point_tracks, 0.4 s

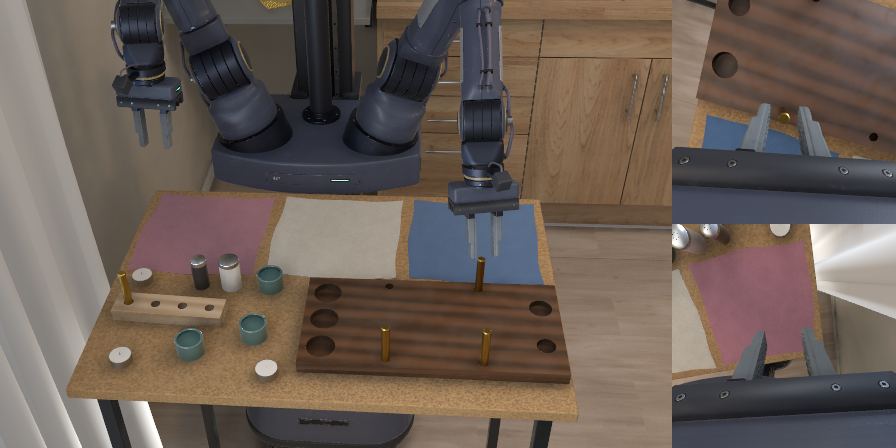R -339 -157 1542, 1 85 52, -98 -10 17, 37. L 255 44 1412, 7 95 31, -99 9 -7, 28. Base. Camera 1026, -3 -79 -61
0: (146.6, 79.0, 1.479)
1: (169.0, 140.5, 1.537)
2: (140.6, 138.1, 1.547)
10: (482.0, 181.3, 1.375)
11: (469.1, 249.9, 1.410)
12: (496.7, 247.2, 1.414)
base: (0.000, 0.000, 0.000)

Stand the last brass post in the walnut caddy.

0: (132.8, 115.9, 1.433)
1: (153.7, 179.8, 1.484)
2: (126.4, 176.7, 1.494)
10: (492.6, 144.8, 1.378)
11: (472.7, 212.6, 1.421)
12: (508.9, 210.9, 1.421)
